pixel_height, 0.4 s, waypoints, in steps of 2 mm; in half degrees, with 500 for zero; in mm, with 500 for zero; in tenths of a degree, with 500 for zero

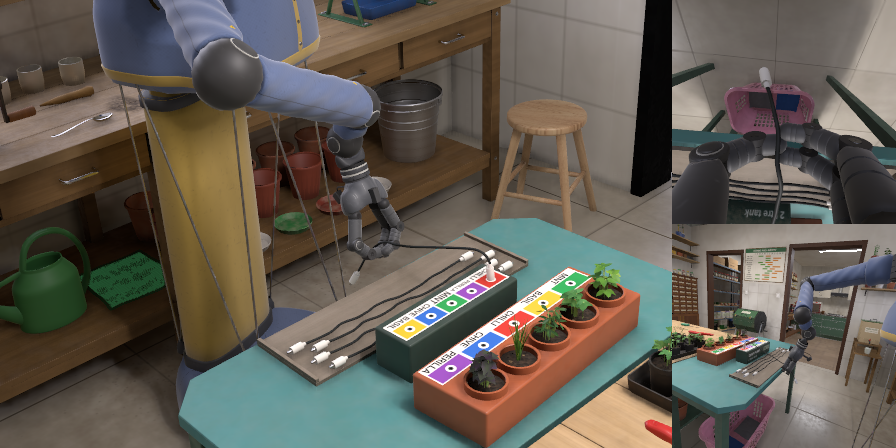R 24 1080 1845, 24 94 -26, 73 0 68, 0, tips 0 -8 159, 15 3 160, -15 2 160. Base. Camera 1878, -3 47 88, 100 7 0

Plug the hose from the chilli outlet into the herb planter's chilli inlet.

R381271379499504498500t500504497i500496498m500497498 B500500500
